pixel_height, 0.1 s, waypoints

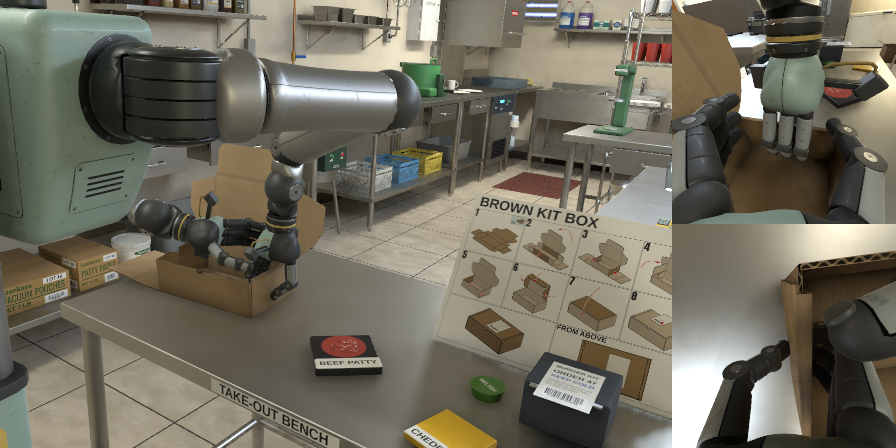R -103 515 1152, -7 100 5, -86 -8 50, 3, tips 0 0 141, 23 20 145, 0 21 145, -23 22 145. L -144 430 1172, 96 22 -19, -23 16 -96, 100, tips 0 60 145, 23 -58 147, 0 -58 147, -23 -58 146. Base. Camera 546, 1 30 96, 100 -5 0

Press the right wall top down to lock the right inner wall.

R273297023499501500497t500515492i500492498m500491498r500491498 L257263089500500501501t500500500i500500500m500500500r500500501 B500500500
